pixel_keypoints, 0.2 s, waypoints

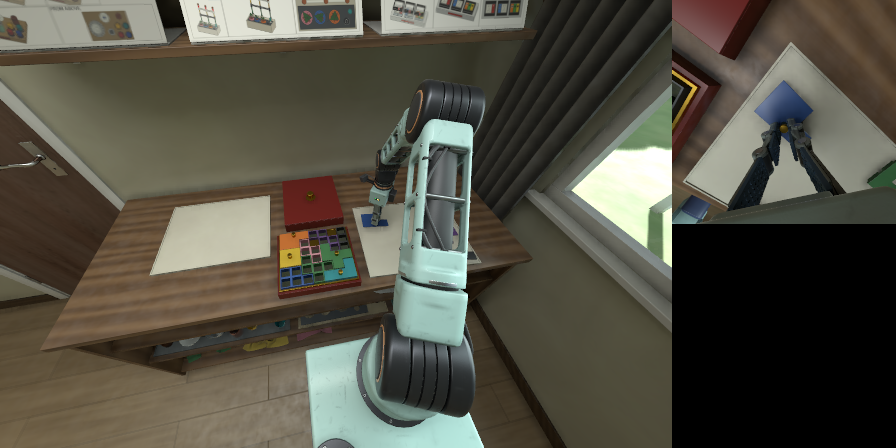R 164 -21 917, 0 64 77, 44 -69 57, 14. Base. Camera 734, 0 -64 -77

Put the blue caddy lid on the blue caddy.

R544454484538489490540485482 B500500500
